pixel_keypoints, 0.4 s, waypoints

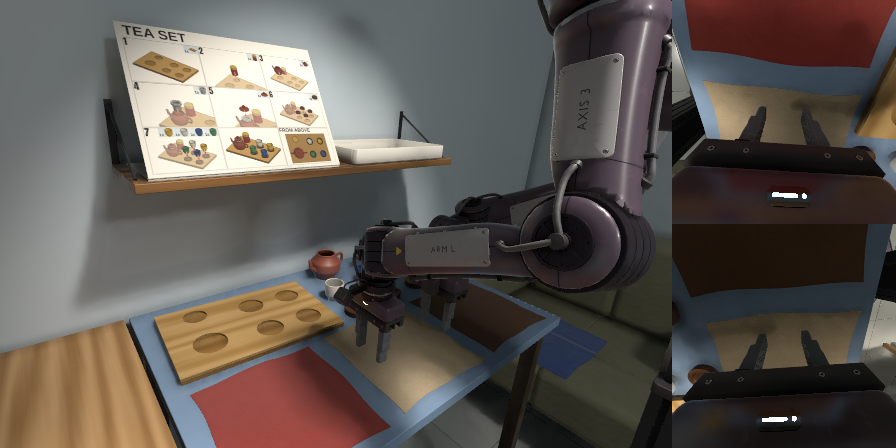R 228 217 849, -5 95 31, 60 27 -75, 49. L 70 246 736, -5 95 31, -60 -28 75, 50. Base. Camera 502, 5 -95 -31

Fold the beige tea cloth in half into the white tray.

R602586512584645511608667511 L538624512522687511545717512 B500500500
